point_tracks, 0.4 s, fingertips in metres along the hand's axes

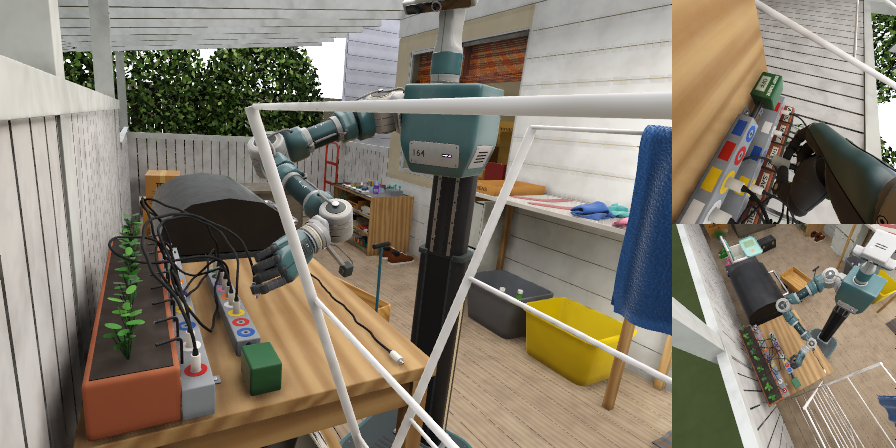R -163 116 774, -90 43 7, 5 25 -97, 1, tips 19 37 106, 18 60 108, 7 45 63, -10 43 56, -22 42 51. Base. Camera 421, 6 -97 -25
0: (305.7, 257.4, 0.766)
1: (249.6, 282.2, 0.784)
2: (247.9, 286.6, 0.764)
3 thumb: (0.019, 0.037, 0.106)
4 index: (0.018, 0.060, 0.108)
5 middle: (0.007, 0.045, 0.063)
6 ring: (-0.010, 0.043, 0.056)
7 little: (-0.022, 0.042, 0.051)
base: (0.000, 0.000, 0.000)

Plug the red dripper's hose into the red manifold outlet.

0: (305.6, 257.4, 0.766)
1: (249.5, 282.3, 0.784)
2: (247.9, 286.5, 0.764)
3 thumb: (0.019, 0.042, 0.103)
4 index: (0.019, 0.055, 0.105)
6 ring: (-0.011, 0.043, 0.056)
7 little: (-0.021, 0.041, 0.051)
